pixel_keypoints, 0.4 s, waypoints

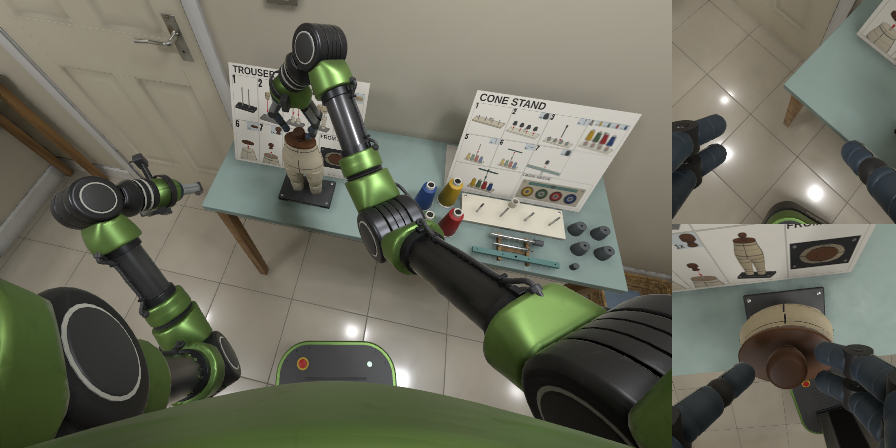R -94 -234 744, 1 41 91, 97 21 -10, 42, tips 0 -29 145, 12 30 146, -12 29 146. L -375 -59 709, -21 0 98, 91 -37 20, 82, tips 0 50 145, 12 -49 146, -12 -49 147. Base. Camera 1595, 0 -46 -89

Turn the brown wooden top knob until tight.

R453296485447350490474358489t500499500i500501500m500501500 L322454500363449501316474499t500500500i500500500m500500500 B500501500
